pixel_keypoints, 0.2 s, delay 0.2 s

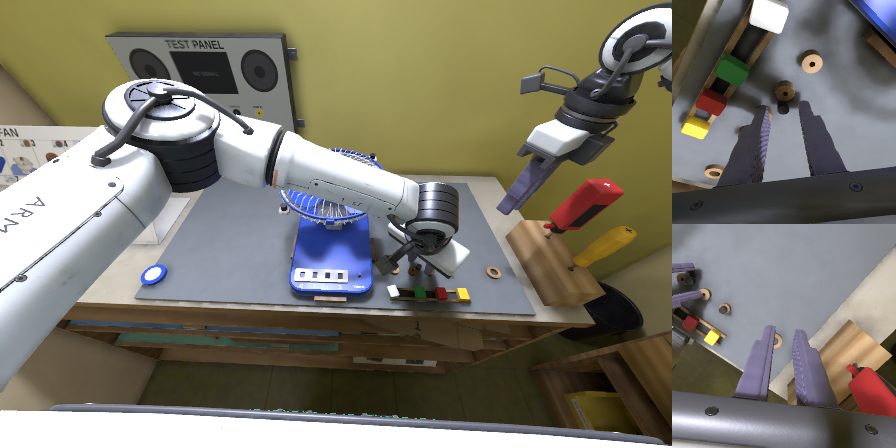R 349 -39 447, -1 65 76, 89 -35 30, 20. L 195 90 516, 28 41 87, -67 -56 48, 32. Camera 489, 0 -65 -76

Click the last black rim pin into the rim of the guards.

R717389500664477495681463505 L587532499579552486587561514
